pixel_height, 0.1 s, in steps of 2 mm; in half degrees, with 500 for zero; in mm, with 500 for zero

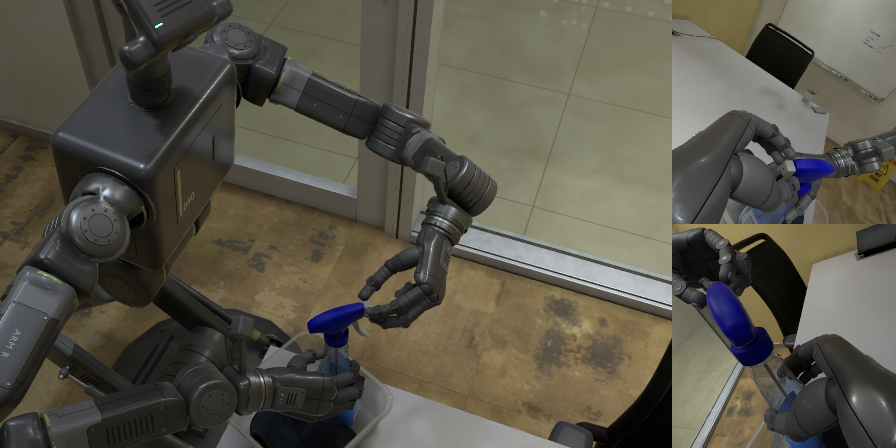R -5 1037 643, 39 53 75, 89 -1 -46, 41, tips 15 21 124, 21 74 125, 4 80 126, -12 81 122, -27 74 109. L 46 911 660, -85 44 -28, -32 -1 95, 19, tips 14 -30 124, 24 -64 126, 7 -65 125, -9 -40 64, -21 -39 58. Camera 1939, 0 75 66, 100 0 0

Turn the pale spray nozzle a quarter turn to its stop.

R334361451500500500485t500512497i500493499m500496500r500498500l500500500 L371304512499501502495t501496500i500501500m500501500r500500501l500501501
